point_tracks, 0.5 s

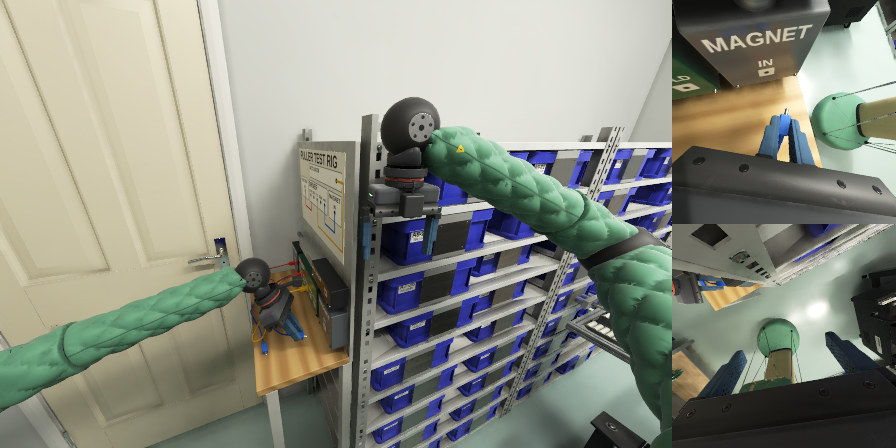R 114 48 420, 0 94 34, 99 -5 15, 110. L -107 301 621, 50 83 26, -7 34 -94, 14. Camera 1457, 0 -94 -34
0: (402.3, 184.9, 0.379)
1: (362.2, 251.3, 0.410)
2: (427.9, 246.4, 0.429)
10: (271.5, 299.8, 0.590)
11: (294.8, 336.7, 0.605)
12: (297.7, 326.9, 0.637)

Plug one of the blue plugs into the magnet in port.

0: (402.1, 184.8, 0.379)
1: (362.0, 251.2, 0.410)
2: (427.7, 246.3, 0.430)
10: (283.7, 302.1, 0.582)
11: (308.7, 330.0, 0.627)
12: (307.2, 324.9, 0.645)
